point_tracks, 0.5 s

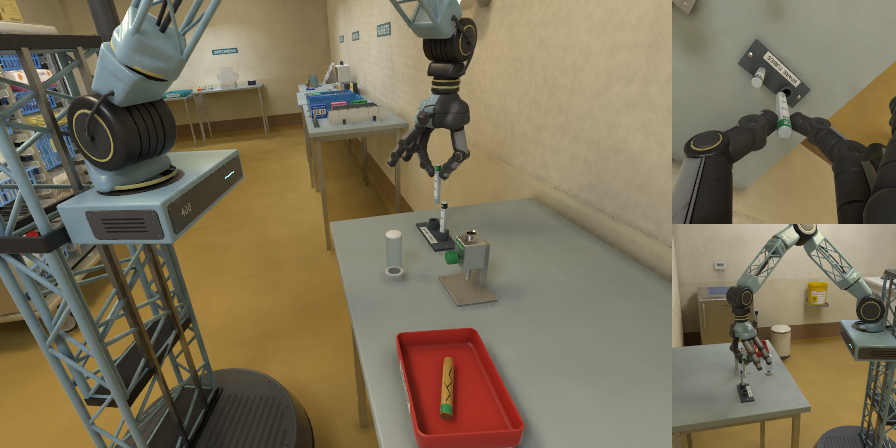R 245 -132 890, 4 88 47, -72 -30 63, 10, tips 0 -18 175, 30 113 166, 0 15 178, -30 110 168. Camera 462, -8 -90 -43
0: (441.6, 117.3, 0.834)
1: (442.6, 169.4, 0.881)
2: (431.6, 166.8, 0.900)
3: (0.000, -0.018, 0.175)
4: (0.030, 0.113, 0.166)
5: (0.000, 0.015, 0.178)
6: (-0.030, 0.110, 0.168)

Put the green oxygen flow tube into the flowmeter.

0: (454.8, 85.0, 0.730)
1: (452.8, 145.6, 0.780)
2: (444.2, 144.0, 0.792)
3: (0.000, -0.009, 0.172)
4: (0.030, 0.098, 0.175)
5: (0.000, 0.001, 0.172)
6: (-0.030, 0.099, 0.175)
